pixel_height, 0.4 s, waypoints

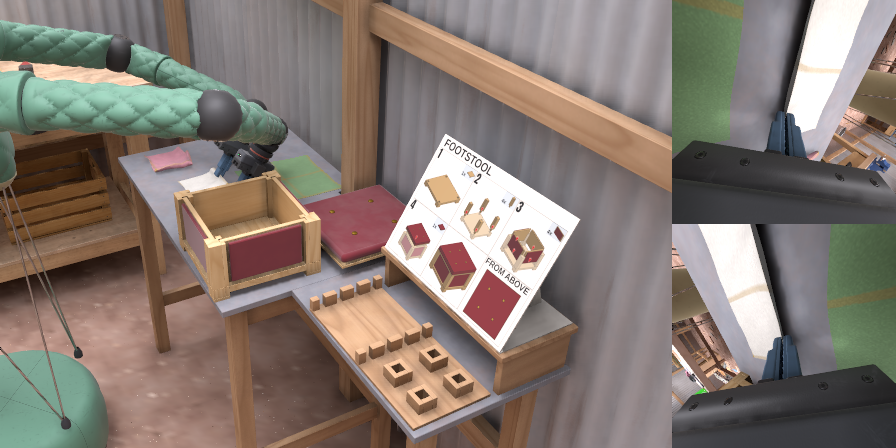R -279 1080 1891, -50 82 -27, 72 57 39, 2. L -347 1080 2013, -51 82 -28, -72 -58 -39, 2. Base. Camera 1103, 0 53 85, 100 -1 0

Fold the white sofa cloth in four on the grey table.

R236192022500500500516 L219172023500500500516 B500500500
